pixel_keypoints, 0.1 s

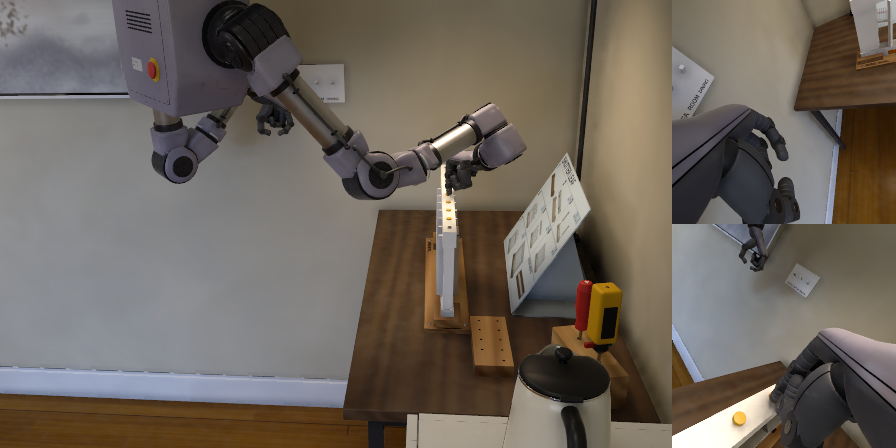R 274 -81 1789, -16 77 62, -39 -63 68, 0, tips 21 44 80, 20 46 124, 5 44 74, -11 40 66, -27 37 60. L -172 -242 2076, -10 93 34, -81 13 -58, 9, tips 15 -29 108, 22 -63 109, 5 -43 74, -11 -40 66, -27 -37 60. Base. Camera 853, -3 -93 -37

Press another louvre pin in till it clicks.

R625393503614459503610451503t500500500i500501501m500500500r500500500l500500500 L440303500431368499442367501t500500500i500500500m500500499r500500499l500500499 B500500500
